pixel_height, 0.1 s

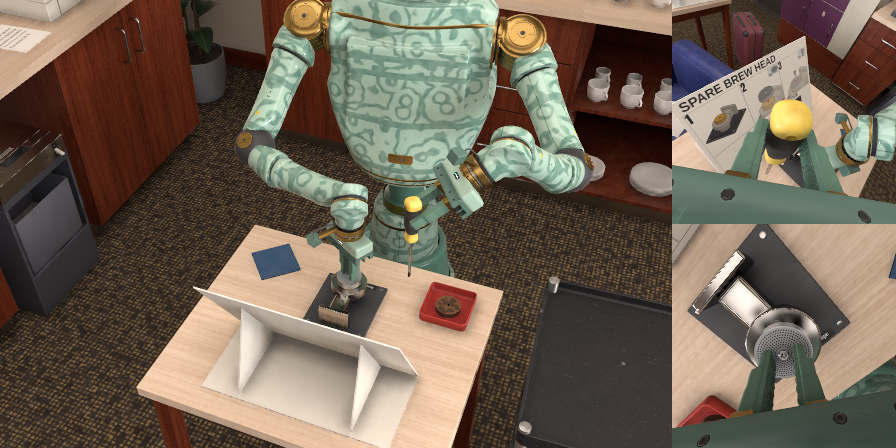R 4 1249 1244, -1 100 1, -59 -1 80, 19. L 126 944 1084, -81 56 -16, -21 -2 98, 32. Base. Camera 1342, -1 66 75, 100 2 0

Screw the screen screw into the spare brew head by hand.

R348270094500444499500 L413214399500500500468 B500500500
